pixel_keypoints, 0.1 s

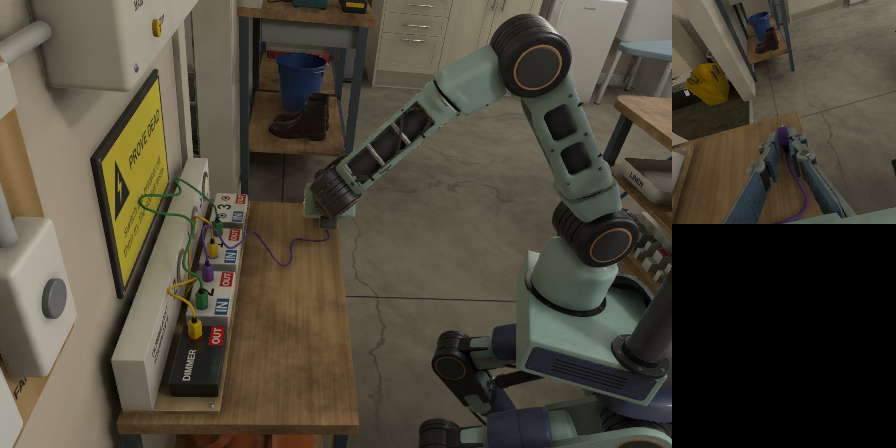R -27 -29 1131, -9 9 99, 99 5 9, 15. Base. Camera 645, 10 -82 -57

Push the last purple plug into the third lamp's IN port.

R491443487482463487492465486 B500500500
